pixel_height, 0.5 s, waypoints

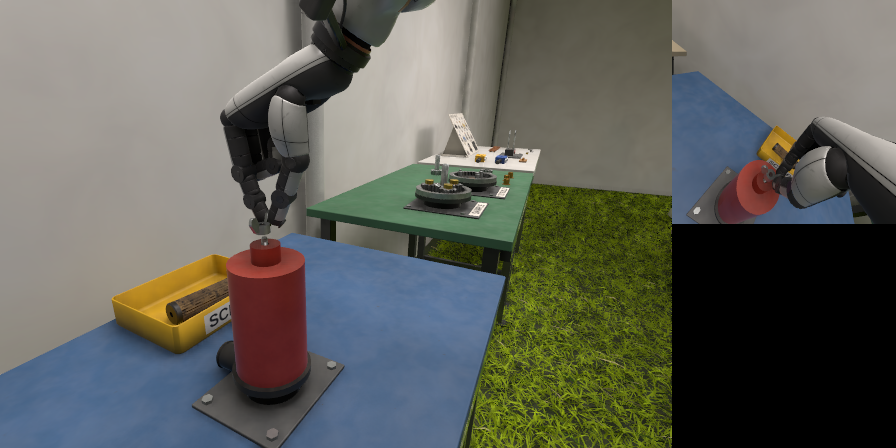R -83 125 438, -3 100 1, -89 -3 46, 0, tips 22 56 176, 23 76 178, 9 64 89, -14 61 79, -31 60 72. Camera 383, 0 31 95, 100 0 0

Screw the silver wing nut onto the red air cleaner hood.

R271215249501501504500t501512496i502487495m500500500r500500500l501500500
